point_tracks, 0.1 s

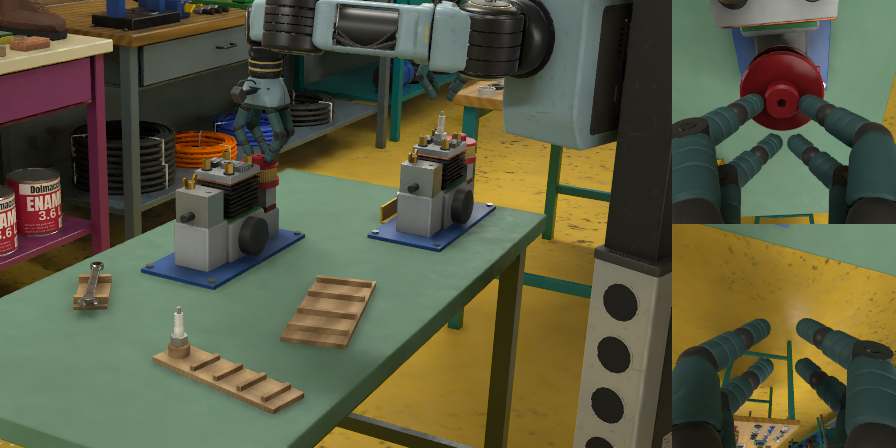R 218 -275 2176, 4 81 58, -97 -10 21, 19, tips 19 -18 131, 19 17 131, -19 17 131, -19 -17 131. L -128 -132 1898, -4 95 32, -85 -20 50, 26, tips 19 19 131, 19 -23 131, -19 -9 131, -19 11 131. Base. Camera 648, 3 -95 -32
0: (443.1, 34.6, 2.107)
1: (451.3, 89.2, 2.172)
2: (432.4, 87.7, 2.180)
3: (0.019, -0.018, 0.131)
4: (0.019, 0.017, 0.131)
5: (-0.019, 0.017, 0.131)
6: (-0.019, -0.017, 0.131)
10: (264.3, 82.4, 1.860)
11: (253.1, 146.9, 1.909)
12: (273.8, 151.1, 1.887)
13: (0.019, 0.019, 0.131)
14: (0.019, -0.023, 0.131)
15: (-0.019, -0.009, 0.131)
16: (-0.019, 0.011, 0.131)
base: (0.000, 0.000, 0.000)

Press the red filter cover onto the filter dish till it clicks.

0: (443.0, 34.7, 2.107)
1: (451.1, 89.3, 2.172)
2: (432.4, 87.8, 2.180)
10: (264.4, 82.4, 1.860)
11: (253.4, 147.0, 1.909)
12: (273.5, 151.1, 1.887)
13: (0.019, 0.018, 0.131)
15: (-0.019, -0.004, 0.131)
16: (-0.019, 0.007, 0.131)
